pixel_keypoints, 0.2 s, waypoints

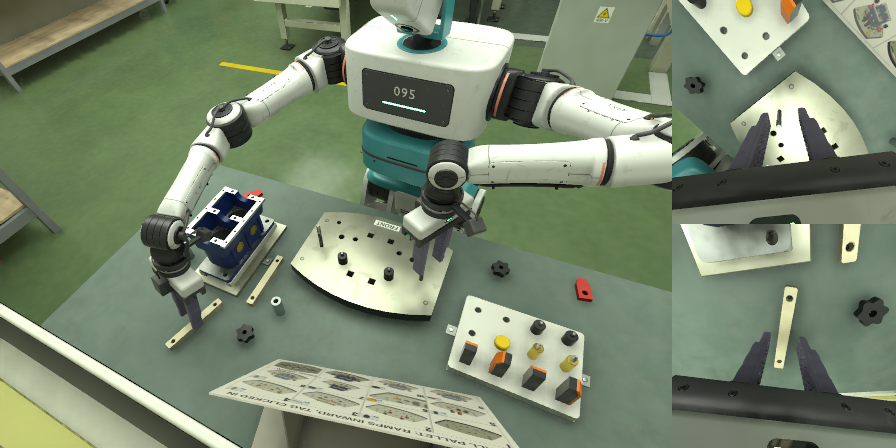R -337 214 853, -5 77 64, 75 45 -48, 42. L 193 78 769, 7 66 75, -82 46 -33, 44. Base. Camera 796, -8 -66 -75

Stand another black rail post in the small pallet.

R344584500 L631518483608586484633560486 B500500500
